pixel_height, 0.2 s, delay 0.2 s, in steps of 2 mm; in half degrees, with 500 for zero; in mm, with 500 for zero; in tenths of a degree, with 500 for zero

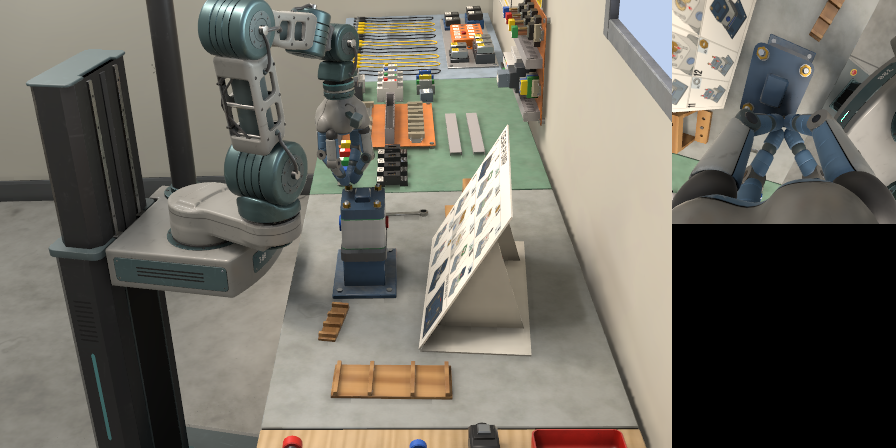R -14 709 1650, 5 100 -7, -88 7 46, 7, tips 0 -13 158, 12 0 158, 0 13 157, -13 0 157. Base. Camera 1713, -2 44 90, 100 5 0

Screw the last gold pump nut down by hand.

R347176499494394507499t500500499i499500499m500499499r501500499 B500500500
